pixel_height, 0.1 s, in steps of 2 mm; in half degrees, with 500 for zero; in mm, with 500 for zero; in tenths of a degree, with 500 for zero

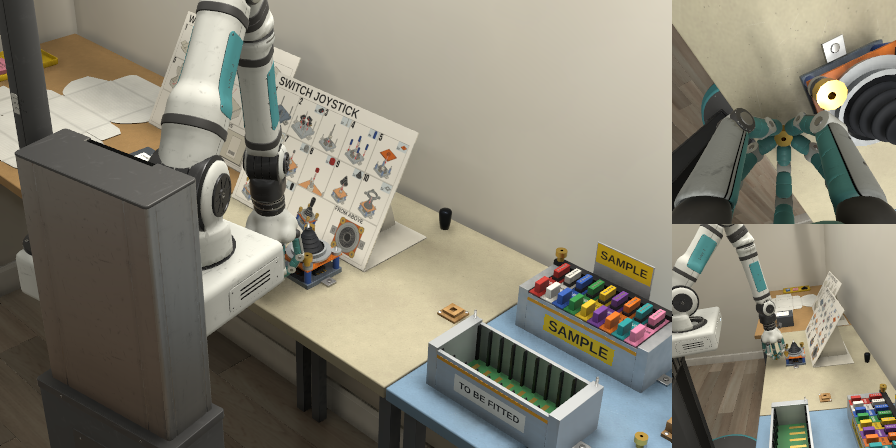R -118 1192 1782, 3 100 4, 82 0 -57, 17, tips 0 -17 143, 15 -5 143, 10 13 143, -10 14 143, -15 -5 143. Base. Camera 2034, 0 52 86, 100 0 0

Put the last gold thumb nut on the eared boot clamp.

R279252442499479500485t500503499i494503496m497495497r504495497l508503496 B500500500
